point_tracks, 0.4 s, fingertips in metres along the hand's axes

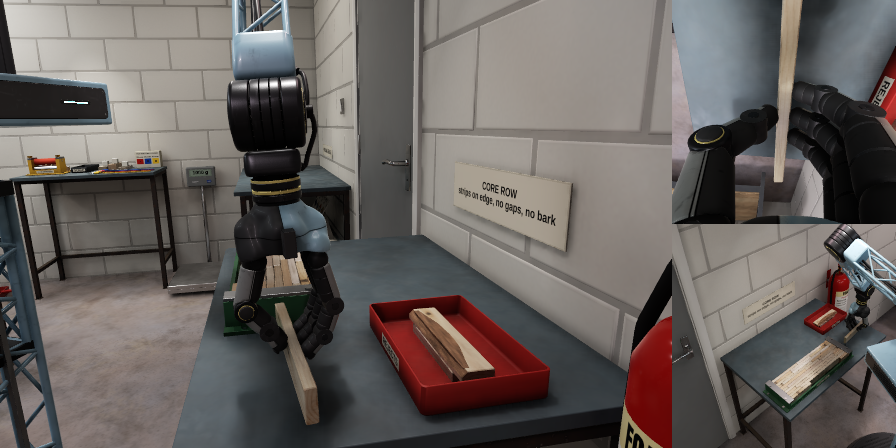R -58 142 575, 7 97 23, 96 -13 25, 10, tips 0 -18 175, 30 16 178, 0 16 178, -30 15 178. Camera 336, -3 -97 -22
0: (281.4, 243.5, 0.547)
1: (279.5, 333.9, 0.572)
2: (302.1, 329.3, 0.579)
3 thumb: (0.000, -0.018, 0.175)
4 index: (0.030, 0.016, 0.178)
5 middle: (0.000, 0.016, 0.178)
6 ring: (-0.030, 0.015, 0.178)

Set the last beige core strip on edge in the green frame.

0: (269.1, 189.5, 0.571)
1: (271.6, 277.5, 0.598)
2: (286.1, 275.1, 0.603)
3 thumb: (0.000, -0.006, 0.171)
4 index: (0.030, 0.009, 0.175)
5 middle: (0.000, 0.009, 0.175)
6 ring: (-0.030, 0.007, 0.175)
